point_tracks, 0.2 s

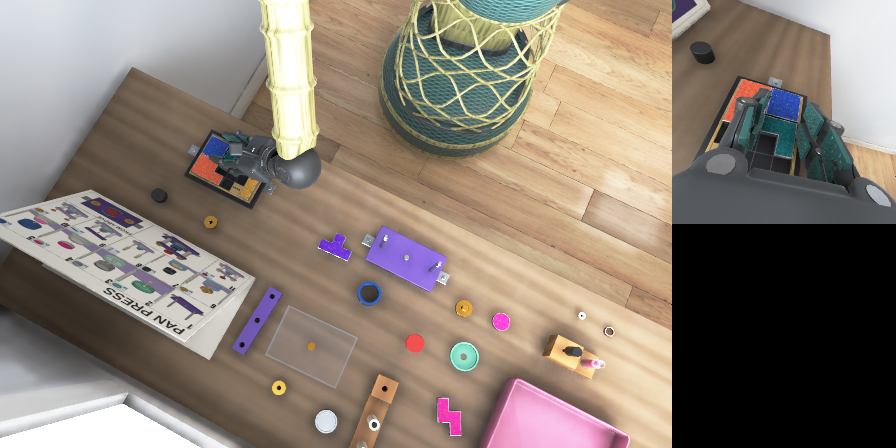R -233 -157 1149, -70 -21 68, 45 -87 20, 46. Camera 1933, 0 -22 -98
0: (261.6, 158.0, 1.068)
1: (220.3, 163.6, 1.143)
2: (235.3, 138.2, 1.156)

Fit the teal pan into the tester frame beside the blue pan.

0: (261.5, 157.0, 1.069)
1: (221.4, 161.0, 1.144)
2: (234.3, 139.0, 1.156)
